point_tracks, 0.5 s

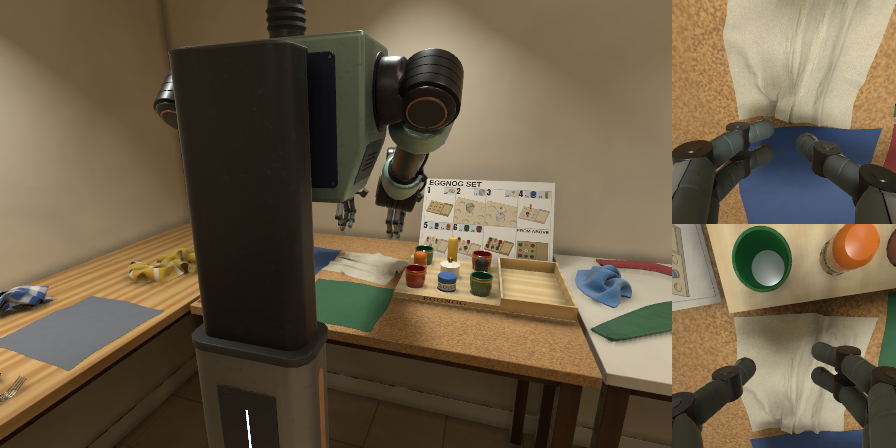R 200 21 1277, 2 96 28, -43 26 -86, 46, tips 0 -32 145, 12 31 147, -12 31 147. L 32 3 1360, 2 96 28, -43 26 -86, 18, tips 0 19 144, 12 -16 146, -12 -16 146. Base. Camera 510, -2 -96 -28
0: (396.9, 193.5, 1.244)
1: (399.2, 226.8, 1.305)
2: (393.1, 232.4, 1.249)
3: (0.000, -0.032, 0.145)
4: (0.012, 0.031, 0.147)
5: (-0.012, 0.031, 0.147)
10: (343.7, 189.8, 1.326)
11: (341.8, 225.2, 1.343)
12: (346.4, 222.3, 1.376)
13: (0.000, 0.019, 0.144)
14: (0.012, -0.016, 0.146)
15: (-0.012, -0.016, 0.146)
base: (0.000, 0.000, 0.000)

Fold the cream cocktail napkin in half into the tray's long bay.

0: (397.7, 193.8, 1.244)
1: (399.8, 227.1, 1.306)
2: (393.8, 232.7, 1.249)
10: (344.5, 189.9, 1.327)
11: (342.2, 225.5, 1.341)
12: (347.4, 222.2, 1.379)
13: (0.000, 0.021, 0.145)
14: (0.012, -0.020, 0.147)
15: (-0.012, -0.019, 0.146)
base: (-0.011, 0.035, -0.056)
